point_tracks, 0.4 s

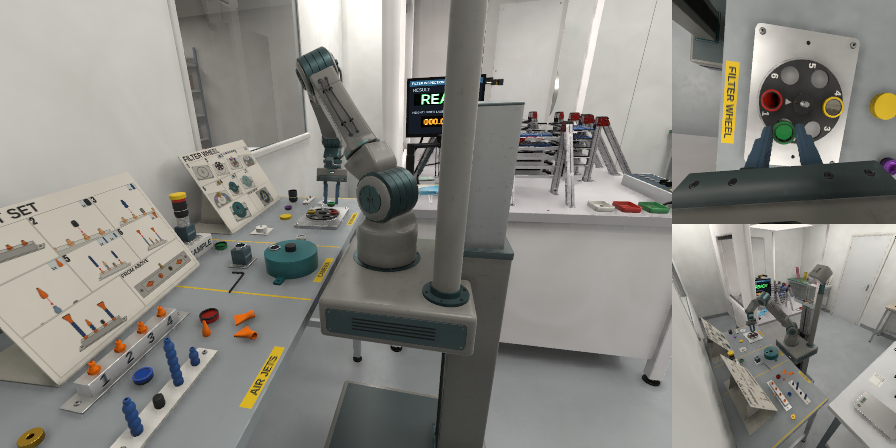R -18 -86 1252, -4 99 16, -100 -4 2, 29. Base. Camera 420, -5 -93 -35
0: (331.4, 167.4, 1.233)
1: (336.8, 200.2, 1.252)
2: (323.6, 199.7, 1.253)
base: (0.000, 0.000, 0.000)

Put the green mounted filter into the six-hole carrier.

0: (330.6, 172.5, 1.240)
1: (336.0, 205.0, 1.258)
2: (324.0, 204.7, 1.260)
